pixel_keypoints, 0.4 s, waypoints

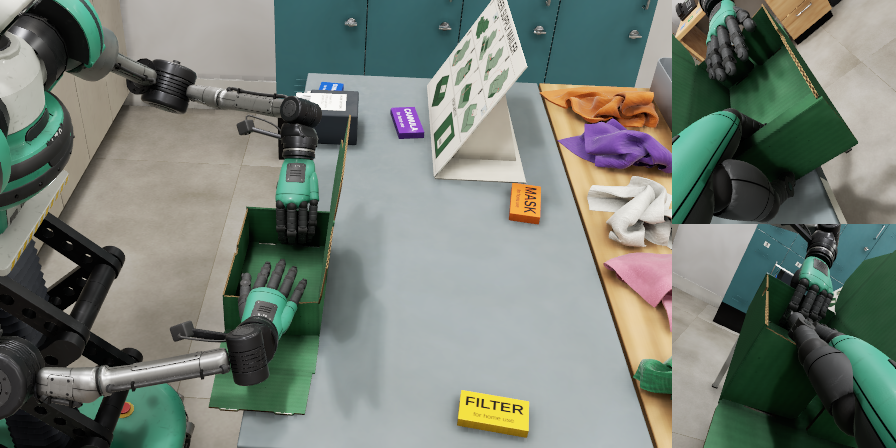R -125 164 1298, -7 42 91, 22 -88 42, 27, tips 51 105 74, 27 142 99, 5 154 102, -18 145 97, -39 123 85. L -89 14 1480, -3 83 55, 5 -55 83, 3, tips 16 -50 120, 21 -68 124, 4 -69 123, -13 -70 121, -27 -78 109. Base. Camera 1719, 2 -80 -60

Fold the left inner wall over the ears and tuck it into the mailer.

R423621506418679505427635506t500499502i500502497m499500500r499500500l499499501 L442426502456506497455513500t500496499i500503500m501499500r500502499l500500500 B501500501
